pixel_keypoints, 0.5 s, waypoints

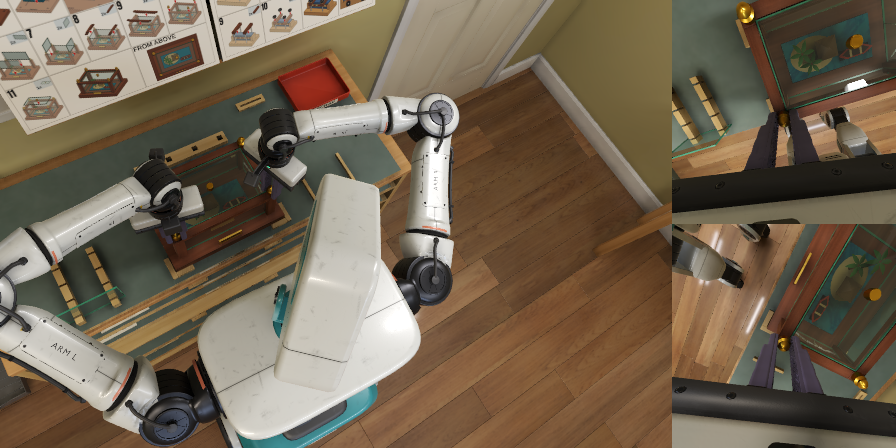R -146 -79 1159, -17 35 92, -77 -63 10, 18. L -339 22 1085, -17 35 92, 91 -29 28, 18. Base. Camera 1237, 17 -35 -92

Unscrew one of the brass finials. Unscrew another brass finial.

R438410500439445504430449496 L332483500341507499339521502 B500500500
